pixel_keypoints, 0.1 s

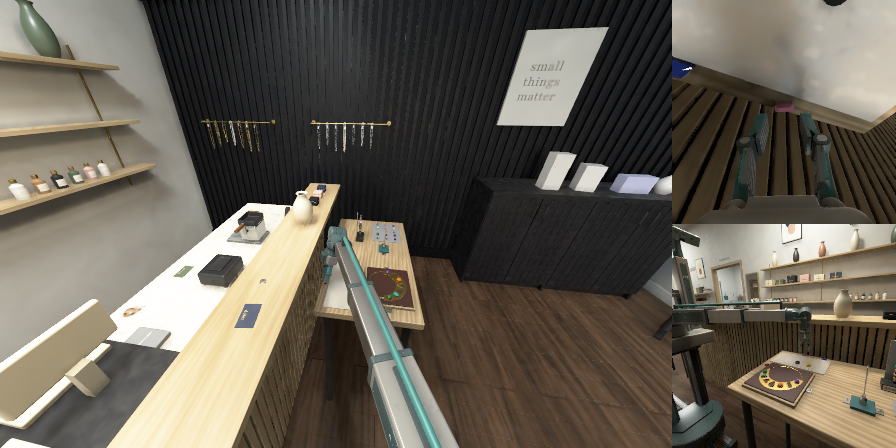R -51 248 1089, -25 88 41, 27 47 -84, 39. Camera 795, 0 -87 -49

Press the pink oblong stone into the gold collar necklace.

R495544500487569500490581500
